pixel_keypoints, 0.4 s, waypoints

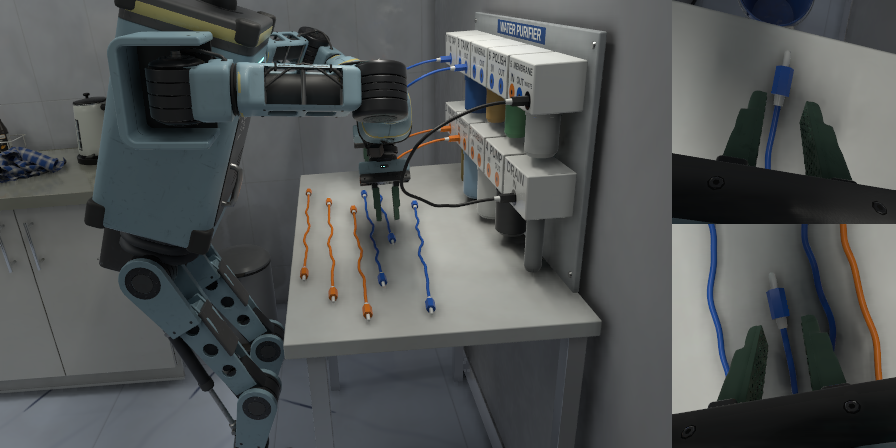R 116 -20 1258, 8 99 -9, -100 8 1, 28. L 110 -187 1644, 6 63 78, 100 -8 -1, 28. Base. Camera 529, -7 -92 -39

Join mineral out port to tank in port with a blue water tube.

R546407500 L535351510543397510527398510 B500500500
